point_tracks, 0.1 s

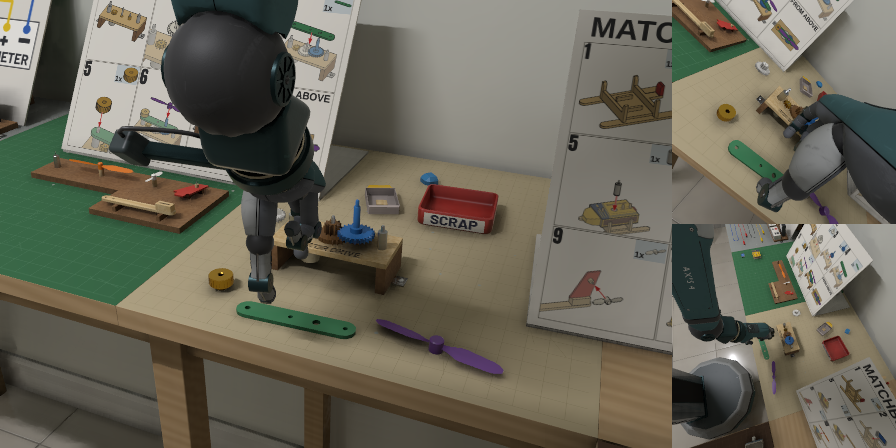R -46 41 590, -2 89 46, 33 -43 84, 42, tips 15 8 120, 15 85 121, 6 44 74. Base. Camera 364, 2 -89 -46
0: (282.1, 142.7, 0.535)
1: (270.4, 285.5, 0.564)
2: (297.4, 252.1, 0.616)
3: (0.015, 0.008, 0.120)
4: (0.015, 0.085, 0.121)
5: (0.006, 0.044, 0.074)
base: (0.000, 0.000, 0.000)

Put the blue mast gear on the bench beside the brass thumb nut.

0: (285.1, 102.8, 0.522)
1: (275.5, 248.0, 0.556)
2: (298.3, 222.4, 0.599)
3: (0.016, 0.015, 0.108)
4: (0.016, 0.078, 0.109)
